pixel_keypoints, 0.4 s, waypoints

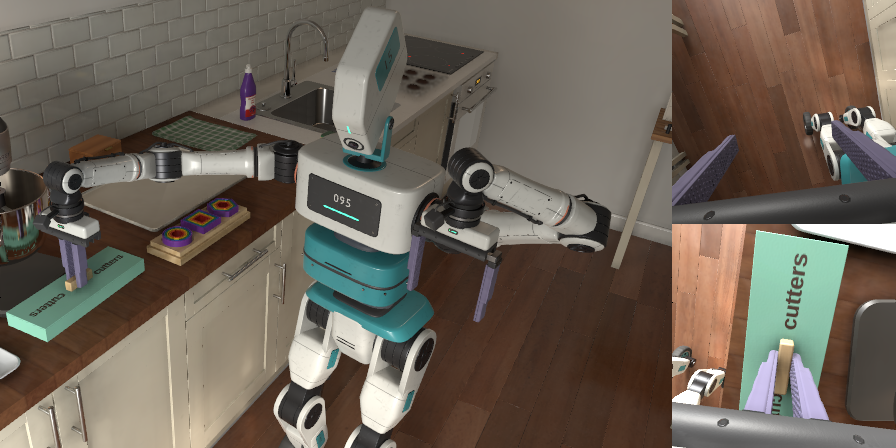R -593 126 1524, -8 86 50, -91 -27 33, 17. L 201 135 1222, -8 86 50, -80 -35 48, 128. Base. Camera 1017, 8 -86 -50

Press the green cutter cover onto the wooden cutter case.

R277462581285528579277523577 L619524501573583500644632500 B500500500
